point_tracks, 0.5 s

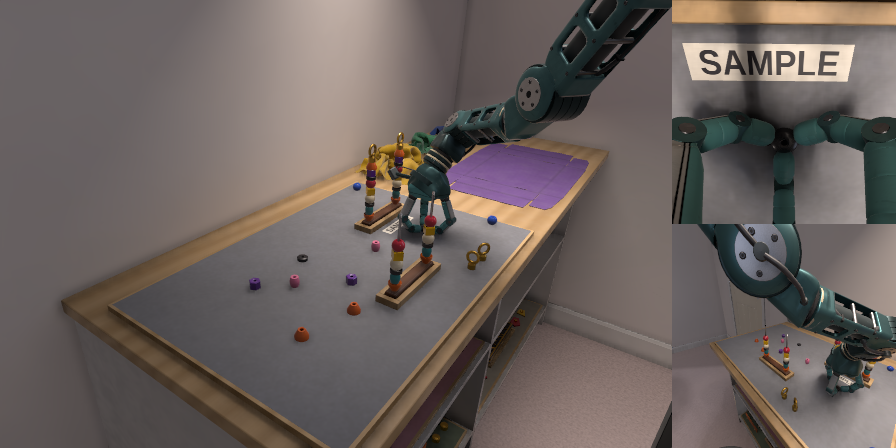R 202 16 1107, -2 90 45, 91 -16 37, 20, tips 0 -18 136, 16 9 137, -16 9 136. Base. Camera 510, 2 -90 -44
0: (428.5, 181.3, 1.054)
1: (415.6, 231.5, 1.100)
2: (430.2, 228.6, 1.115)
3: (0.000, -0.018, 0.136)
4: (0.016, 0.009, 0.137)
5: (-0.016, 0.009, 0.136)
base: (0.000, 0.000, 0.000)

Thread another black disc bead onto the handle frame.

0: (429.2, 175.3, 1.047)
1: (419.2, 225.4, 1.096)
2: (427.8, 223.7, 1.105)
3: (0.000, -0.016, 0.135)
4: (0.011, 0.007, 0.134)
5: (-0.012, 0.007, 0.134)
